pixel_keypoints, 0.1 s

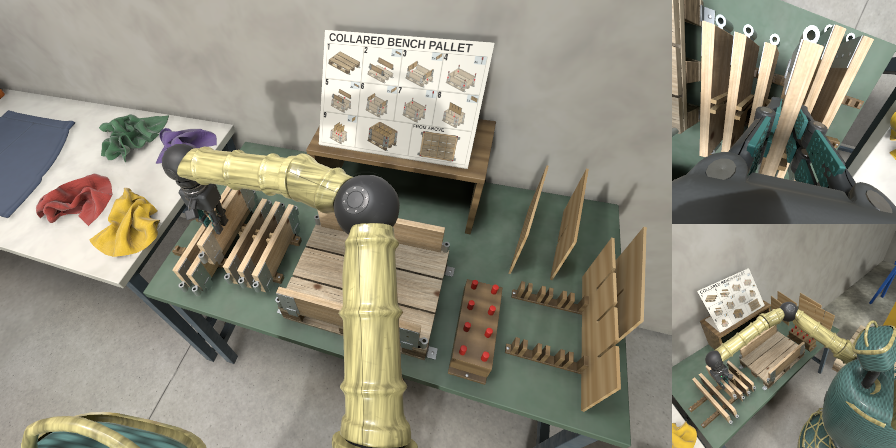R -332 -4 1132, 11 60 79, -94 -21 28, 18. Base. Camera 1062, -11 -60 -79

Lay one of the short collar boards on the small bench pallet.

R359437466379483471373480467 B500500500
